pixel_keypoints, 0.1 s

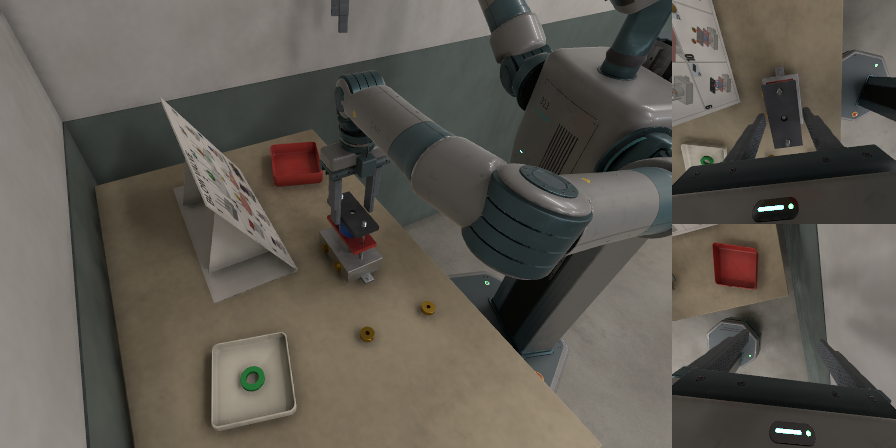R 8 -571 1061, -2 71 71, -15 -70 70, 128. L 35 -27 804, -2 71 71, 88 -32 35, 70. Base. Camera 694, 2 -71 -71

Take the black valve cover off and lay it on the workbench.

R503129500 L519411500529472496502488505 B500500500
